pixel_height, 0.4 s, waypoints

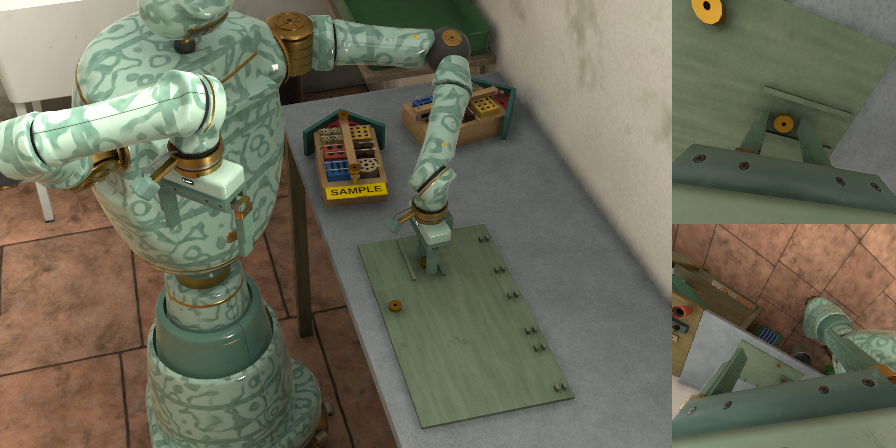R -189 806 885, 0 100 1, -87 -1 49, 110. L 159 1237 1265, 1 100 0, -30 0 95, 41. Base. Camera 1262, -1 67 74, 100 2 0

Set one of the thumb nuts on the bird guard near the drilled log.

R208230456 L426259026500500500475 B500500500
